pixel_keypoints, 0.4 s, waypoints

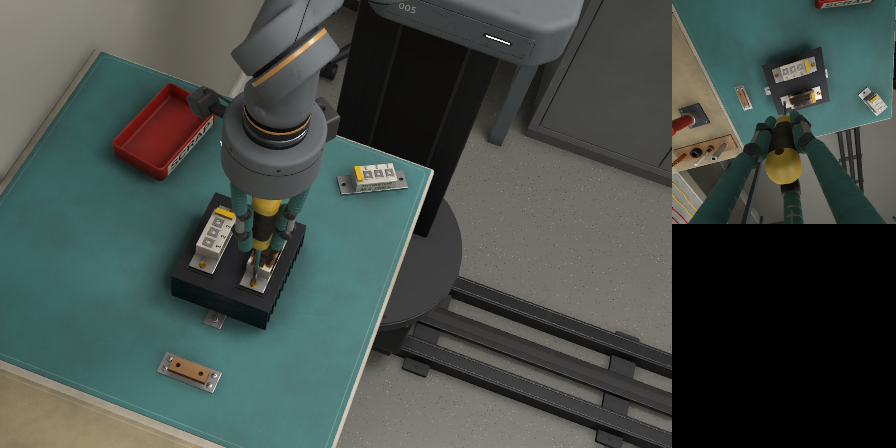R -85 9 1040, -14 53 84, -12 -85 52, 28. Base. Camera 1915, 14 -54 -83

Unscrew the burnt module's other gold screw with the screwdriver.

R431414497414525499433490495 B500500500
